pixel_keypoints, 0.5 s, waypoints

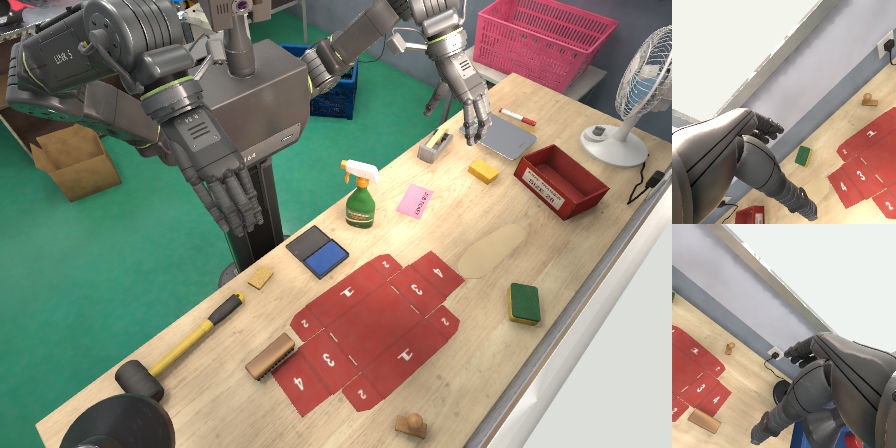R -131 -35 505, -1 61 79, 65 60 -46, 81, tips 13 -10 103, 18 89 104, 3 89 105, -11 90 102, -24 88 86. L 196 -171 695, -1 61 79, -66 -60 46, 81, tips 13 10 103, 18 -89 104, 3 -90 105, -11 -90 102, -24 -88 86. Base. Camera 919, 0 -61 -79

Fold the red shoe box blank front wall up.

R368338500372423500414491499 L627252499587330499632371498 B516517483
